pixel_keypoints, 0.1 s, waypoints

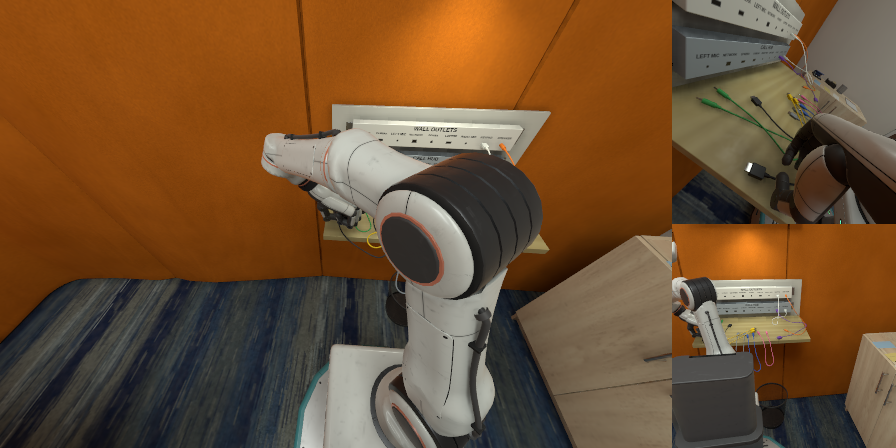R 20 -11 716, 3 64 77, 100 -1 -3, 4, tips 24 48 154, 25 85 157, 8 62 105, -14 57 94, -31 56 84. Base. Camera 1418, 0 -67 -74

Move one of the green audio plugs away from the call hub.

R505453500503494500508494500t500501500i500500500m501500500r500500500l500500500 B500500500
